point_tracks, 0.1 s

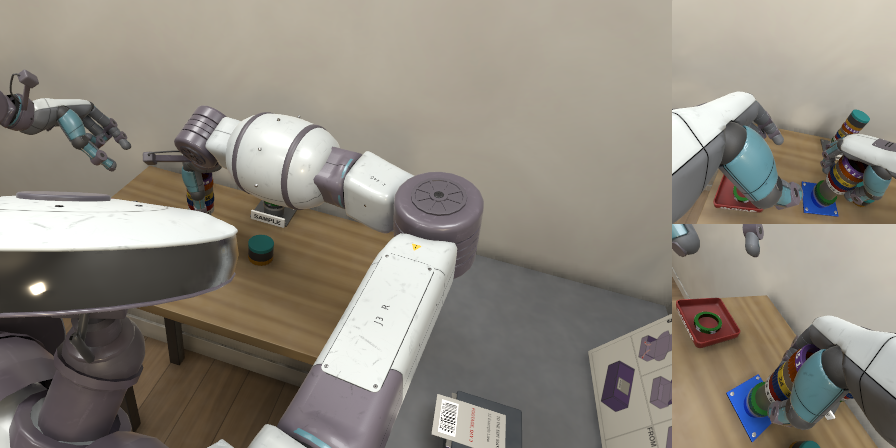R -297 -47 1095, -9 79 61, -25 -61 75, 47, tips 21 22 153, 29 89 154, 7 88 155. L -451 -147 1024, 62 64 46, 1 58 -82, 44, tips 22 -14 153, 21 -102 155, 8 -54 92. Camera 792, 12 -78 -61
0: (194.2, 153.8, 1.022)
1: (199.6, 210.7, 1.070)
2: (198.1, 193.1, 1.120)
3: (0.021, 0.022, 0.153)
4: (0.029, 0.089, 0.154)
5: (0.007, 0.088, 0.155)
10: (63.3, 107.1, 0.969)
11: (108.7, 158.2, 0.998)
12: (119.5, 143.8, 1.050)
13: (0.022, -0.014, 0.153)
14: (0.021, -0.102, 0.155)
15: (0.008, -0.054, 0.092)

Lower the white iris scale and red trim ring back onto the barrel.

0: (194.7, 162.6, 1.034)
1: (199.9, 216.4, 1.088)
2: (198.7, 202.6, 1.127)
3: (0.021, 0.040, 0.150)
4: (0.029, 0.079, 0.152)
5: (0.007, 0.080, 0.152)
10: (63.2, 107.0, 0.968)
11: (108.6, 158.2, 0.997)
12: (119.5, 143.7, 1.049)
13: (0.021, -0.014, 0.153)
